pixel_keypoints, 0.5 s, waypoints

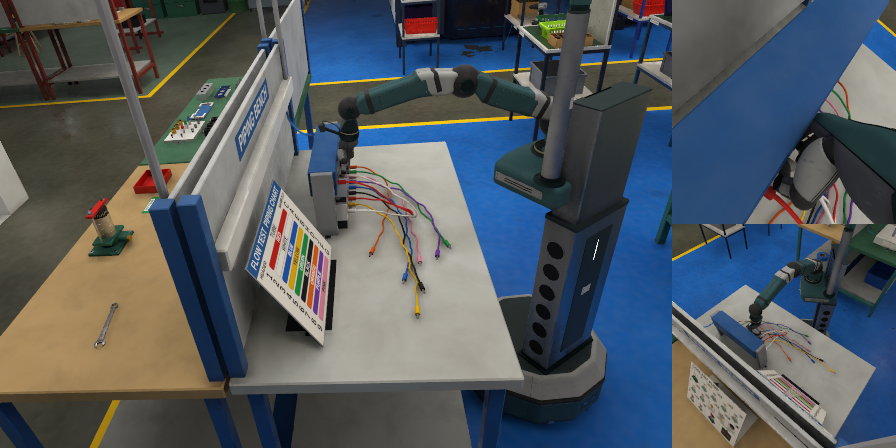R 22 -151 1656, -7 100 -5, 8 6 100, 0, tips 14 37 105, 18 58 108, 7 44 63. Base. Camera 964, -9 -83 -55

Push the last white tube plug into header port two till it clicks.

R504378500501430500502431500t506517488i504481487m500500500 B500500500
